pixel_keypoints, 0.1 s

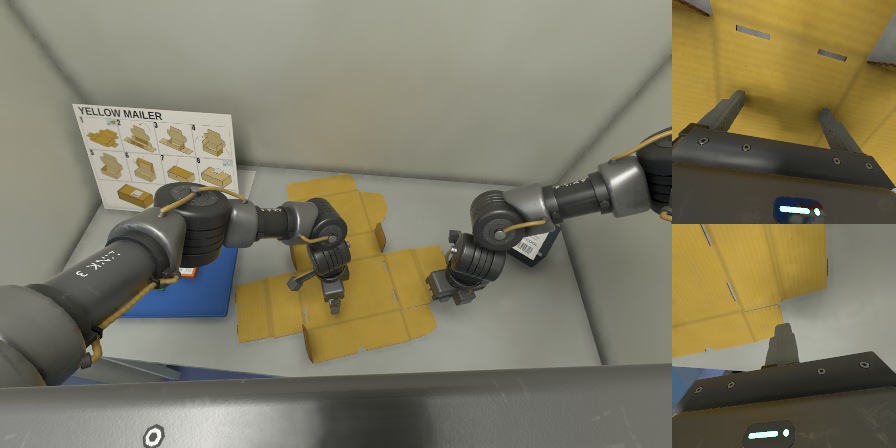R 247 167 757, -1 52 85, 97 -19 12, 0. L -16 169 850, 0 53 85, -23 -83 51, 104. Base. Camera 826, 0 -53 -85

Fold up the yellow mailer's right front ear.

R623597560603625552611622551 L492571515488565515498635511 B500500500
